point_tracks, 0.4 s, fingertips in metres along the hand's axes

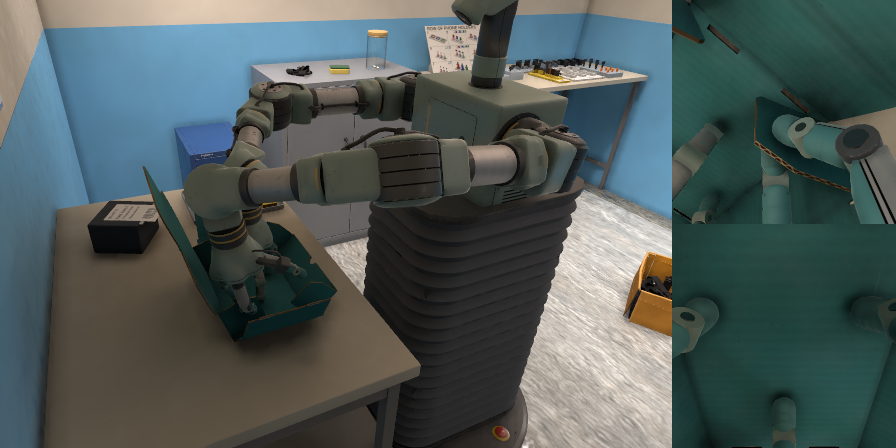R -173 118 956, -3 87 50, 100 6 -5, 91, tips 0 -53 147, 47 26 146, -46 27 146. L -148 147 824, 13 82 55, 11 54 -83, 64, tips 0 0 144, 93 -54 131, -6 -11 141. Base. Camera 602, 3 -87 -50
0: (246.2, 230.6, 0.896)
1: (223.3, 279.4, 0.959)
2: (277.3, 282.9, 0.954)
3 thumb: (0.000, -0.053, 0.147)
4 index: (0.047, 0.026, 0.146)
5 middle: (-0.046, 0.027, 0.146)
10: (233.6, 252.6, 0.758)
11: (249.6, 323.8, 0.789)
12: (251.8, 290.4, 0.859)
13 thumb: (0.000, 0.000, 0.144)
14 index: (0.093, -0.054, 0.131)
15 middle: (-0.006, -0.011, 0.141)
base: (0.000, 0.000, 0.000)

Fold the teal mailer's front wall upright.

0: (265.8, 192.1, 0.873)
1: (239.7, 248.3, 0.924)
2: (297.0, 244.8, 0.941)
3 thumb: (0.000, -0.054, 0.147)
4 index: (0.047, 0.027, 0.146)
5 middle: (-0.047, 0.027, 0.147)
10: (233.9, 254.1, 0.760)
11: (250.1, 325.6, 0.790)
12: (252.3, 291.1, 0.863)
13 thumb: (0.000, -0.013, 0.135)
15 middle: (0.003, 0.004, 0.133)
